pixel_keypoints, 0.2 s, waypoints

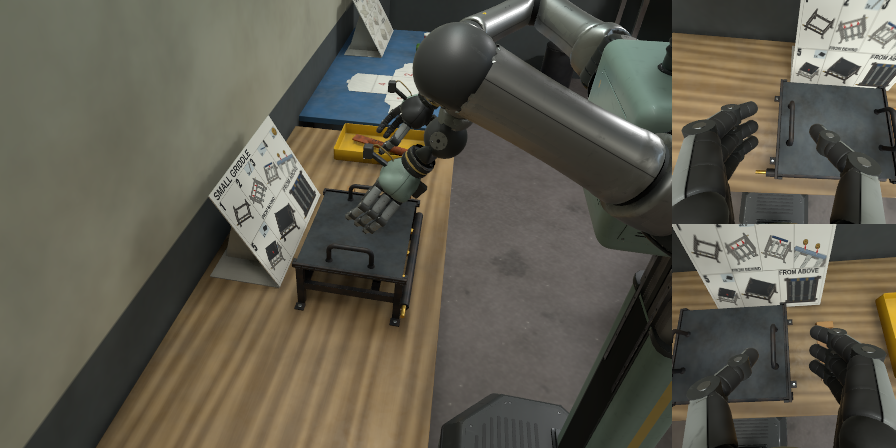R 127 -210 1283, -59 54 60, 21 -61 76, 59, tips 0 -39 145, 23 38 147, 0 38 147, -23 38 147. L 58 -30 1052, -59 54 60, 23 -60 77, 60, tips 0 39 145, 23 -38 147, 0 -38 146, -23 -38 147. Base. Camera 933, -1 -79 -62

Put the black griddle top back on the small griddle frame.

R582327498546387496551362500t500500500i500500500m500500500r500500500 L566426499530460501522496496t500500500i500500500m500500500r500500500 B500500500
